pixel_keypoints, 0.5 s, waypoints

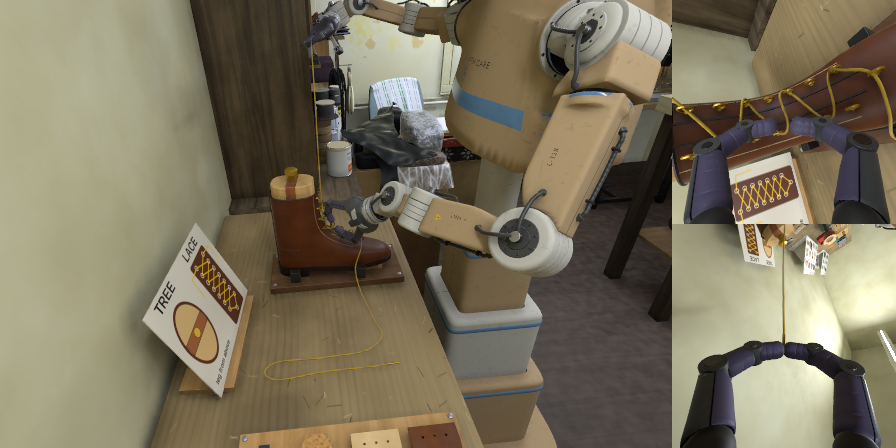R -67 -503 1068, -30 68 -67, 77 -23 -59, 0, tips 0 -7 130, 0 7 131. L -8 2 953, -58 20 79, 58 79 22, 12, tips 0 14 130, 0 -14 130. Base. Camera 642, -5 -86 -51

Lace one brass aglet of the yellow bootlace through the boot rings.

R489207499t500505497i500491494 L526484500499509501491490499t500501500i500500500 B500500500
